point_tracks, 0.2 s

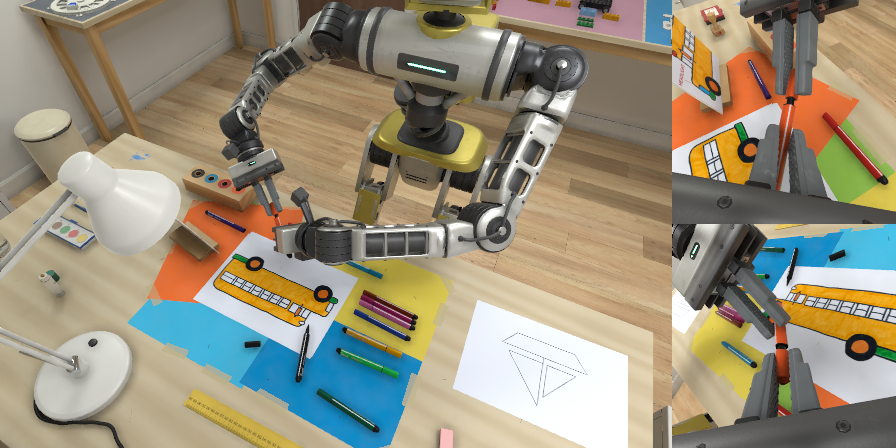R -139 -34 895, 40 92 -4, -91 40 8, 11. L -113 14 865, -52 -10 85, 85 -14 51, 11. Base. Camera 777, -1 -66 -75
0: (251.6, 158.6, 0.899)
1: (279.0, 205.0, 0.893)
2: (266.2, 210.7, 0.896)
10: (308.5, 236.8, 0.764)
11: (289.0, 228.5, 0.873)
12: (275.8, 230.7, 0.857)
base: (0.000, 0.000, 0.000)

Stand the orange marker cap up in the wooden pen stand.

0: (251.6, 158.7, 0.899)
1: (276.7, 206.1, 0.894)
2: (268.6, 209.7, 0.895)
10: (308.0, 235.6, 0.764)
11: (286.3, 227.8, 0.871)
12: (277.7, 229.2, 0.861)
